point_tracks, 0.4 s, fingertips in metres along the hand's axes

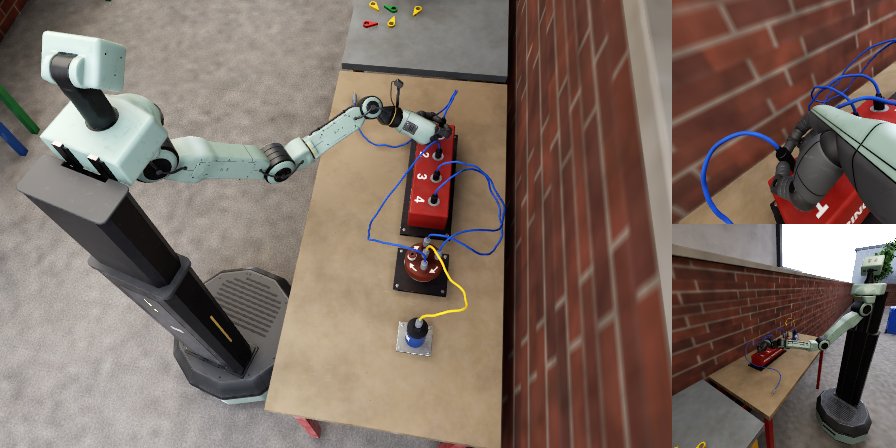R 352 -323 1675, 76 -16 63, 53 71 -46, 6, tips 23 39 128, 24 72 131, 8 55 73, -13 52 65. Base. Camera 2345, -6 -48 -88
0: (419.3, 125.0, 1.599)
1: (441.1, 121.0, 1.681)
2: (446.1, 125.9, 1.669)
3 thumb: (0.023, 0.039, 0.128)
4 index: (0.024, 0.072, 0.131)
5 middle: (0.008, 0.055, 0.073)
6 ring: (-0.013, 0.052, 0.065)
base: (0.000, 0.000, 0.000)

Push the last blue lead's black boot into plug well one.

0: (418.7, 126.5, 1.603)
1: (441.7, 122.1, 1.680)
2: (445.6, 126.0, 1.671)
3 thumb: (0.024, 0.051, 0.122)
4 index: (0.027, 0.057, 0.122)
5 middle: (0.008, 0.054, 0.075)
6 ring: (-0.013, 0.052, 0.066)
